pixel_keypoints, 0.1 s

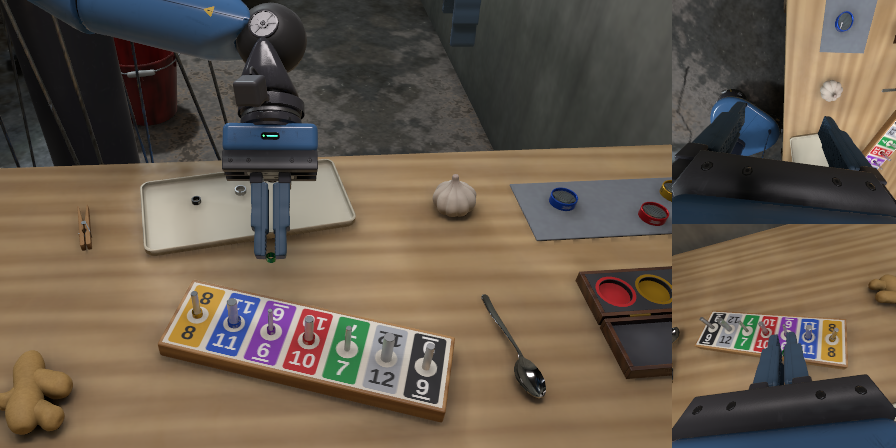R -66 22 632, 1 98 -18, -100 0 -7, 9. L 154 -258 788, 1 77 64, -4 64 -76, 94. Camera 546, 4 -72 -69

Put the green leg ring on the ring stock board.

R473393461481570459462570461 L632095500
